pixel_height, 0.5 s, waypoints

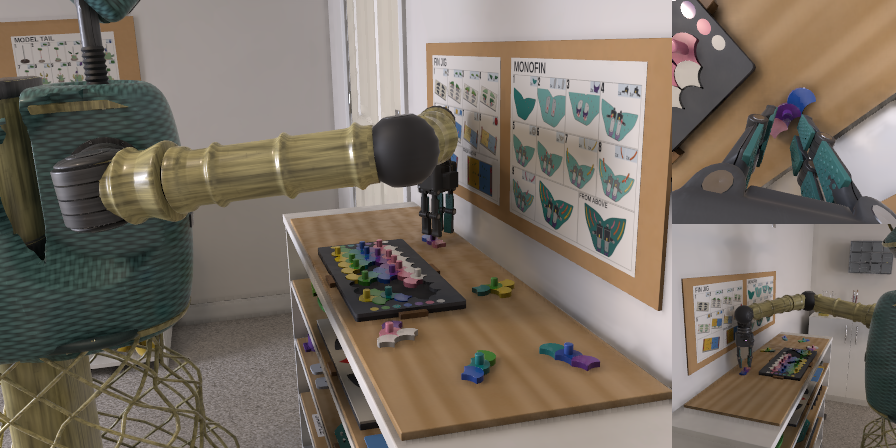R 211 424 1535, 0 100 0, 74 0 68, 30. Base. Camera 479, -1 26 97, 100 5 0

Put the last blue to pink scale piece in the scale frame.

R437231042500500500470 B500500500
